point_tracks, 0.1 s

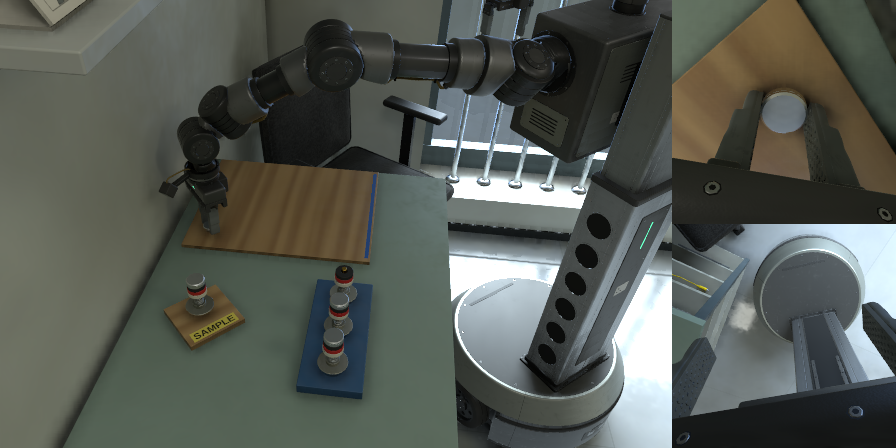R 406 -461 1424, -2 77 64, 85 -32 42, 110. L -273 -2 1270, -2 77 63, -55 -54 64, 32. Base. Camera 1616, 2 -77 -64
0: (512.4, -17.0, 1.348)
1: (482.0, 38.9, 1.396)
2: (520.6, 29.0, 1.452)
10: (202.7, 176.6, 1.194)
11: (204.5, 215.7, 1.287)
12: (214.3, 228.6, 1.254)
base: (0.000, 0.000, 0.000)

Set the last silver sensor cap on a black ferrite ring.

0: (512.4, -17.0, 1.347)
1: (481.9, 38.9, 1.396)
2: (520.6, 29.0, 1.451)
10: (203.2, 175.9, 1.192)
11: (205.5, 215.8, 1.282)
12: (214.2, 227.3, 1.253)
